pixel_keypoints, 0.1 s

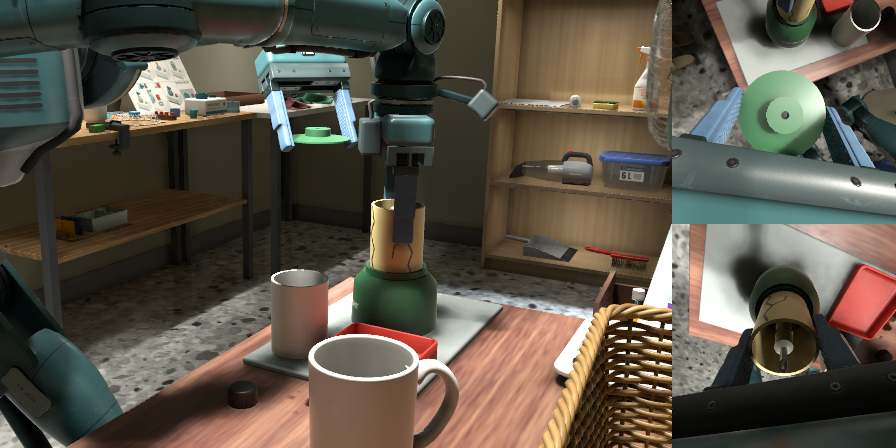R 67 0 809, -3 97 25, 8 25 -97, 57. L -22 -108 940, 22 95 -21, -88 10 -47, 80. Camera 318, 2 -97 -24

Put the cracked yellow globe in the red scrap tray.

R565322497555476495566500501 L462244500448374501514369499
